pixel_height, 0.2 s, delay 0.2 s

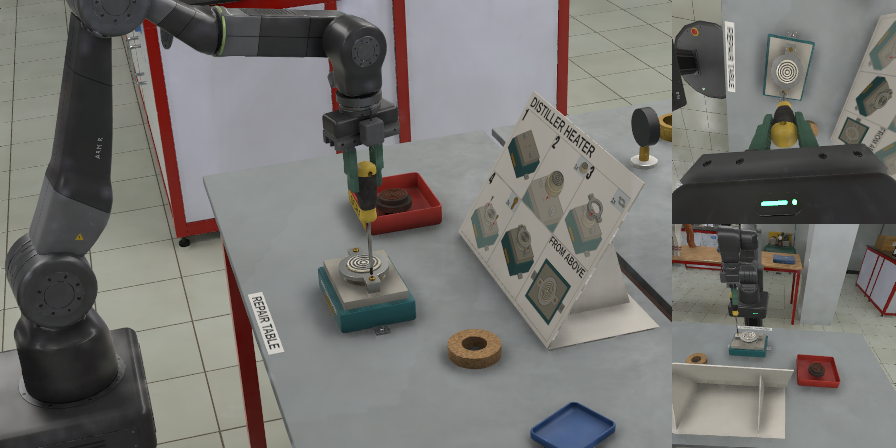R -9 751 1602, 0 100 1, 88 -1 47, 31. Base. Camera 1007, -3 46 89, 100 7 0

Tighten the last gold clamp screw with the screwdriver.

R364180255500394500469 B500500500
